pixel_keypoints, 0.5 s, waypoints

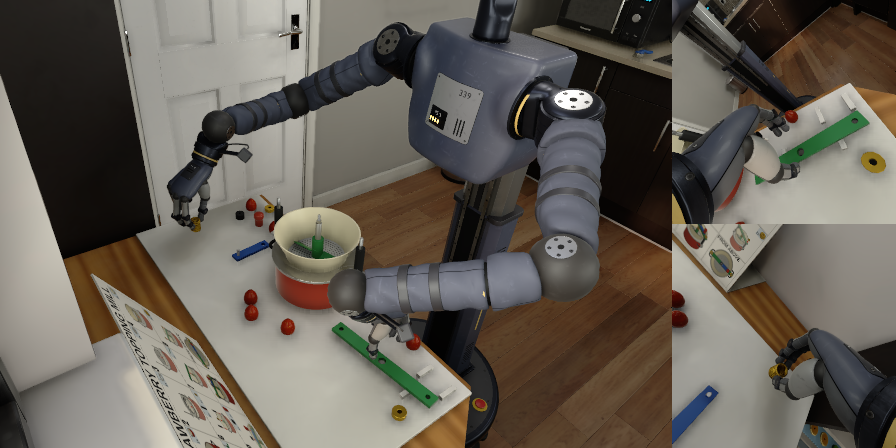R -327 -9 1168, -7 80 59, -60 44 -67, 16, tips 15 30 124, 24 62 125, 6 61 125, -10 41 58, -22 41 52. L 95 229 968, -6 80 60, -70 40 -60, 53, tips 15 -13 124, 24 -80 125, 6 -81 125, -10 -40 66, -21 -39 59. Camera 827, 6 -80 -59

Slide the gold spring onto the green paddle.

R398409452404477452398484459t501512497i499494498m500495498r499501498l500501498 L555621511534702508560670510t500500500i500500501m500500500r500500499l501500500
